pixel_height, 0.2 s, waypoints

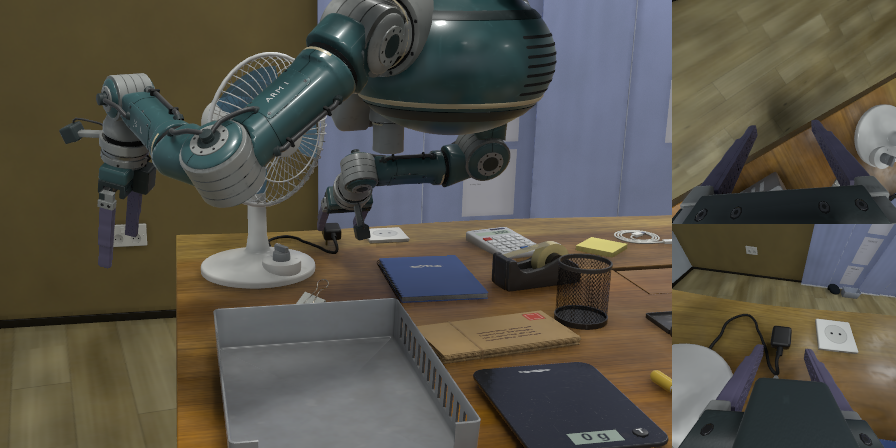R 7 459 1635, -15 62 77, 98 -2 20, 60. L -311 366 1199, -18 95 25, 20 -22 96, 80. Camera 519, 0 27 96, 100 0 0

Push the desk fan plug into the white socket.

R334224058503503502500 L118242153500500500500
